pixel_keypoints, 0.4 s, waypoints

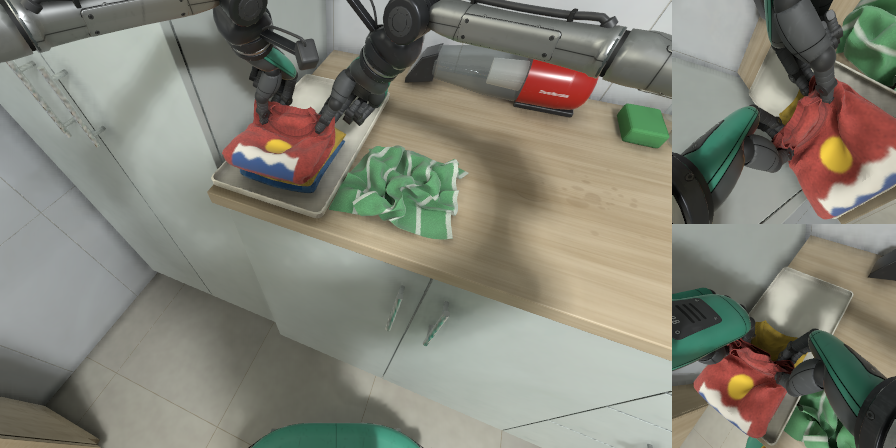R -23 -166 543, -60 68 43, 12 -45 88, 3, tips 16 39 123, 23 57 125, 6 58 124, -10 43 56, -22 42 51. L -120 -190 563, -35 61 71, -49 53 -70, 3, tips 16 -39 123, 24 -57 125, 6 -57 125, -10 -43 56, -22 -41 51. Base. Head 0 46. Camera 1294, 0 -61 -80

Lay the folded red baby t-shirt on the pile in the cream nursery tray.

R530259505484355509486352500t502516494i499491497m499493497r500500500l500500500 L448237506428341508435336501t501484493i498508497m500508496r500500500l501501501
